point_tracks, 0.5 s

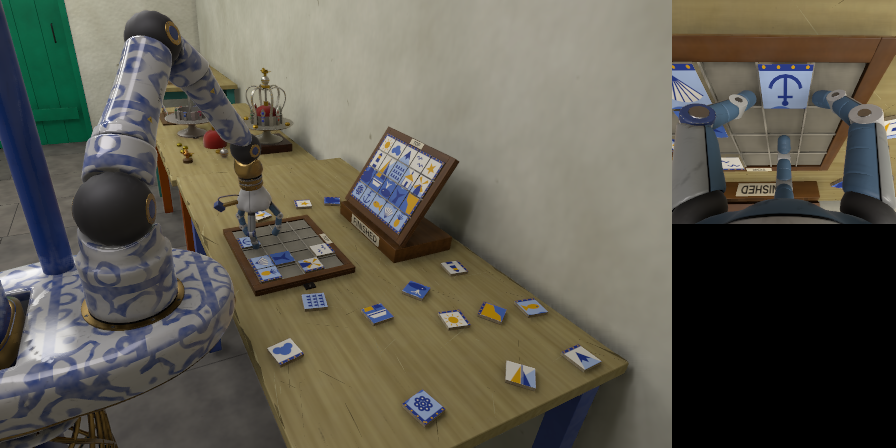R -208 31 1187, 4 86 52, 6 -52 85, 72, tips 0 -44 147, 38 22 147, -38 22 147. Base. Camera 626, 4 -88 -47
0: (252.2, 195.0, 1.125)
1: (254.7, 243.6, 1.148)
2: (261.8, 225.5, 1.226)
3: (0.000, -0.044, 0.147)
4: (0.038, 0.022, 0.147)
5: (-0.038, 0.022, 0.147)
base: (0.000, 0.000, 0.000)

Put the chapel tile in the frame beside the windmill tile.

0: (252.1, 179.8, 1.149)
1: (257.0, 227.5, 1.174)
2: (261.7, 210.1, 1.252)
5: (-0.038, 0.021, 0.147)
